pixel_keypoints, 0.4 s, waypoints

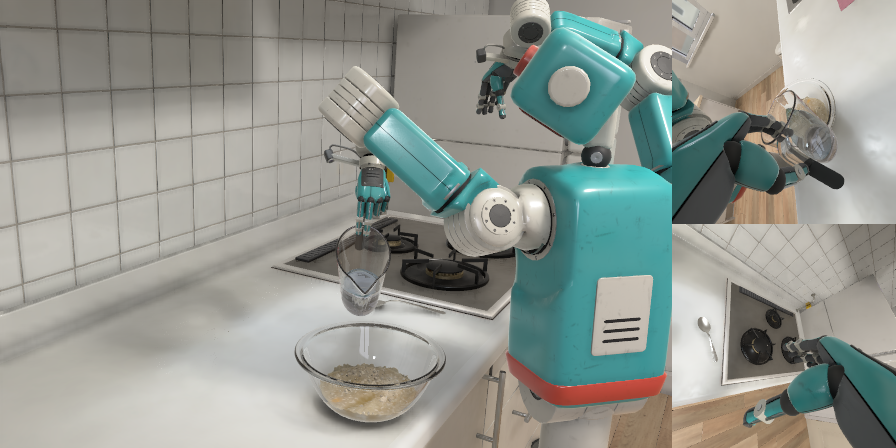R 258 -186 1107, -3 97 26, -24 -26 94, 63, tips 10 -8 81, 14 69 82, 3 70 83, -8 70 80, -19 69 68. L 41 3 1049, -9 93 37, -1 -37 93, 29, tips 8 -12 82, 16 -51 83, 5 -51 83, -7 -28 37, -14 -28 34. Camera 504, 3 -97 -26

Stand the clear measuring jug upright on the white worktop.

R660220500665335500642328500 L536392499527495493529507507t504477493i499512497m499512496r500500500l500500500
